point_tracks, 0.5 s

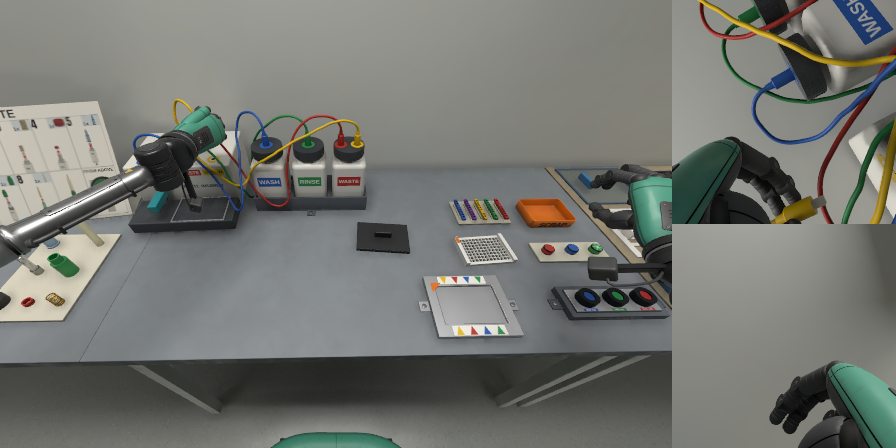R 450 -48 472, 18 -20 96, 12 -97 -22, 22, tips 15 28 124, 24 65 125, 7 65 125, -10 40 66, -21 39 60. L -313 -219 634, -58 -46 68, -81 46 -37, 8, tips 15 -36 124, 24 -59 125, 6 -58 124, -10 -43 55, -22 -42 50. Base. Head 0 43. Camera 567, 0 -68 -73
0: (669.3, 204.2, 0.356)
1: (595.6, 207.1, 0.476)
2: (603.8, 182.5, 0.467)
3: (0.015, 0.028, 0.124)
4: (0.024, 0.065, 0.125)
5: (0.007, 0.065, 0.125)
6: (-0.010, 0.040, 0.066)
7: (-0.021, 0.039, 0.060)
10: (212.6, 140.7, 0.553)
11: (192.1, 129.2, 0.629)
12: (204.0, 125.2, 0.640)
13: (0.015, -0.036, 0.124)
14: (0.024, -0.059, 0.125)
15: (0.006, -0.058, 0.124)
16: (-0.010, -0.043, 0.055)
17: (-0.022, -0.042, 0.050)
base: (0.000, 0.000, 0.000)
head: (0.001, 0.756)

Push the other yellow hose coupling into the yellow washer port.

0: (669.3, 204.3, 0.356)
1: (595.6, 207.2, 0.476)
2: (603.8, 182.6, 0.467)
5: (0.006, 0.066, 0.125)
10: (209.0, 137.4, 0.569)
11: (191.6, 121.6, 0.643)
12: (200.4, 119.4, 0.650)
13: (0.018, -0.059, 0.115)
14: (0.022, -0.047, 0.121)
15: (0.005, -0.049, 0.120)
16: (-0.010, -0.044, 0.055)
17: (-0.021, -0.041, 0.051)
